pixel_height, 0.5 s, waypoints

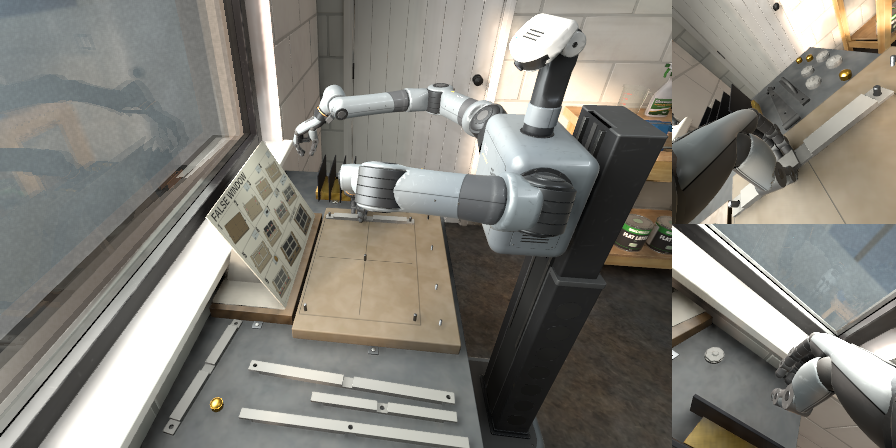R -114 590 1319, 0 100 -1, -99 0 13, 16, tips 17 30 123, 25 63 124, 6 63 124, -13 40 66. L 78 702 1067, 1 100 1, -19 1 -98, 18, tips 17 -26 123, 25 -61 125, 6 -61 125, -14 -59 120. Base. Camera 718, -1 57 82, 100 1 0

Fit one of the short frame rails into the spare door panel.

R306151128500500500502t499499501i500501500m500501500r500500501 L361214016500500500505t500503500i500497500m500497500r500497500 B500500500
